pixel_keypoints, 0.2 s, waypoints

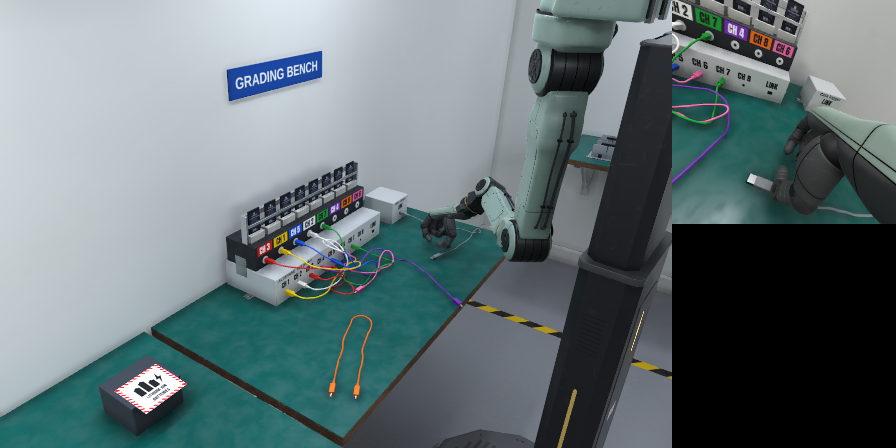R 317 68 1742, -23 92 32, -58 -39 71, 10, tips 22 35 129, 24 77 131, 8 52 89, -13 49 80. Base. Camera 860, 2 -90 -45

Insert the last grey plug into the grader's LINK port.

R609489493600542493596539489t500500500m500500500r500500500 B500500500
